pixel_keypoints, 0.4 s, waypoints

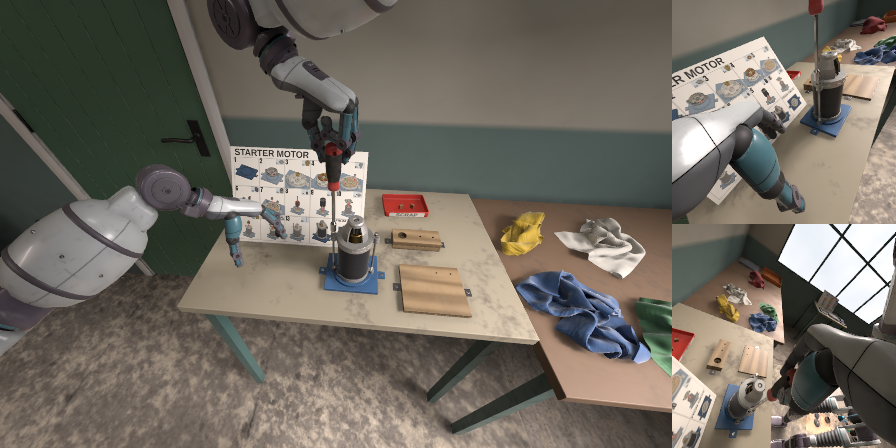R -5 -139 491, 7 75 65, 91 22 -35, 9, tips 15 38 151, 24 79 155, 9 56 79. L -197 56 648, 23 83 50, -65 52 -55, 111, tips 21 8 153, 34 -123 155, 9 -124 154. Base. Camera 611, 0 -73 -69

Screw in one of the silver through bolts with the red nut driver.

R490284487491387486500389490t512540483i507459480m500500500 L405471501400555497444510504t500499500i500500500m500500500 B500500500
